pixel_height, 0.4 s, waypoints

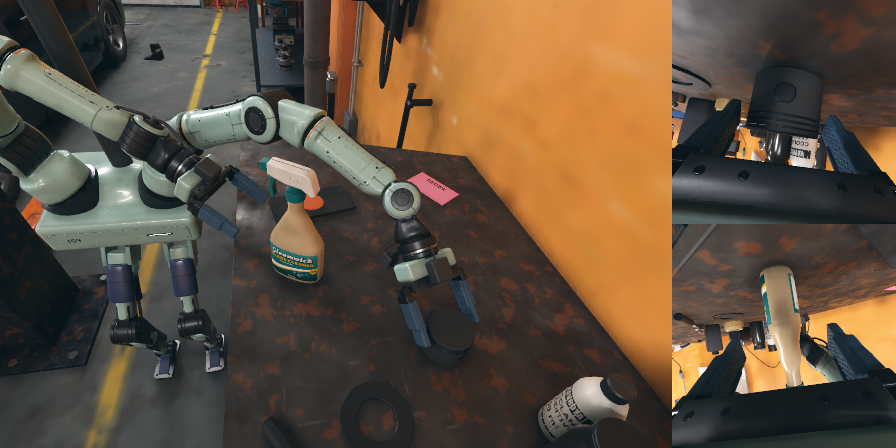R -144 440 485, 83 47 -32, 36 0 93, 94. L 215 509 299, 36 60 -71, 89 0 45, 94. Camera 559, 4 69 72, 100 -6 0

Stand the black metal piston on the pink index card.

R246211119 L450337037500500500500
